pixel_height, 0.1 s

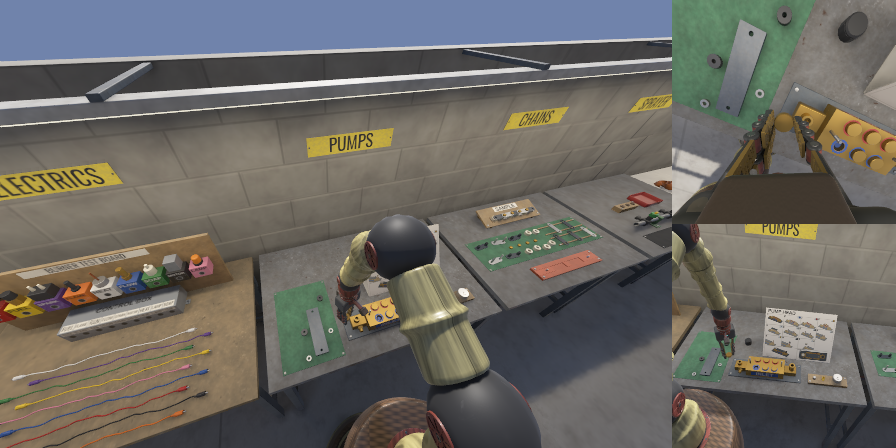R 45 929 416, -1 100 0, 72 1 70, 30. Base. Camera 1058, 0 69 72, 100 0 0

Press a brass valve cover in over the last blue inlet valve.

R359312138500502499470 B500500500
